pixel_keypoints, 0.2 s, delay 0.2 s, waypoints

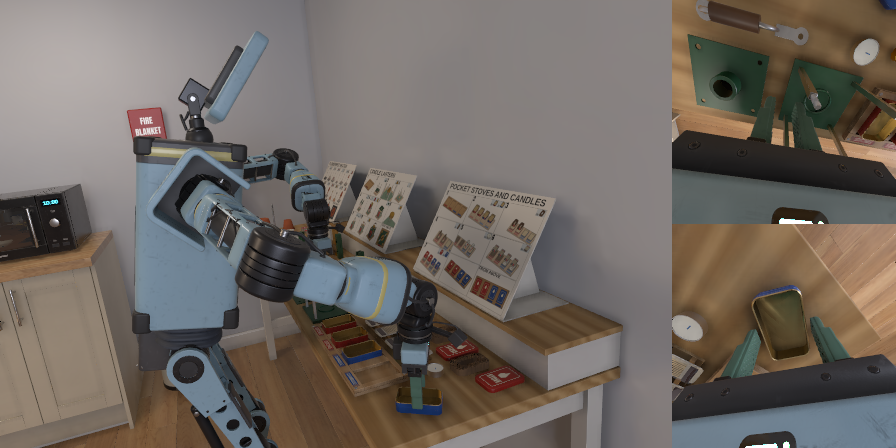R 169 341 893, 9 97 22, -25 24 -94, 64. L -45 158 1439, 9 97 22, 34 18 -92, 23. Base. Camera 1386, -10 -97 -23

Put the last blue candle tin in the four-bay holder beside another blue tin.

R578673503582735503579772503 L482518499488573500484567500 B500500500
